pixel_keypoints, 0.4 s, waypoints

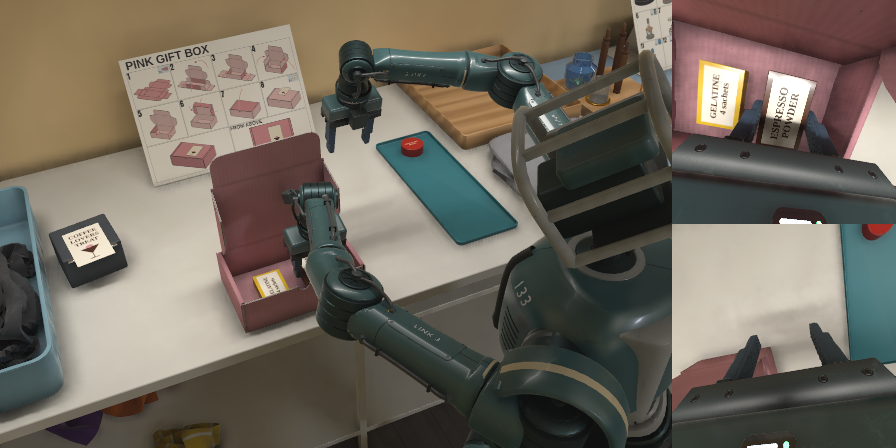R 25 -170 1538, -6 61 79, 92 -28 28, 68. L -45 82 1480, -6 60 80, 92 -28 28, 56. Base. Camera 1823, -4 -77 -63

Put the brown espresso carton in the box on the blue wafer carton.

R521310515496382514536365515 L479507500497551501456571499 B500500500
